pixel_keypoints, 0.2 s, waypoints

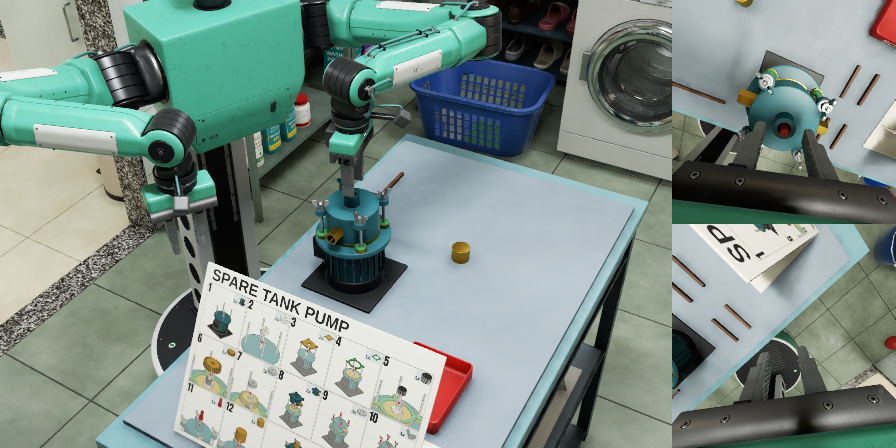R -251 31 1381, 3 78 62, -91 28 -31, 32. L 32 -79 1519, 4 79 62, -34 59 -73, 44. Base. Camera 1123, -4 -79 -61

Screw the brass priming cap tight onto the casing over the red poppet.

R342440500 L529335495528436491532402499 B500500500
